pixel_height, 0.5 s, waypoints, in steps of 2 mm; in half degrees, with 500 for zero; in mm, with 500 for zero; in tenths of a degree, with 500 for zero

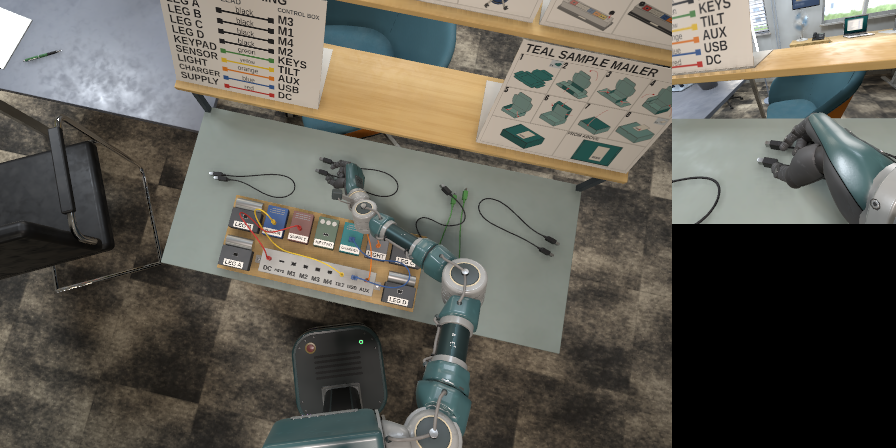R -22 1247 364, -63 71 30, 38 -5 92, 11, tips 15 29 125, 15 65 126, 6 43 74, -10 40 66, -21 39 59. Base. Camera 2155, -1 99 16, 100 1 0

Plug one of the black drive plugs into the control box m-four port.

R326173437499501500501t500500500i500500500m500500500r500500500l501500500 B500500500
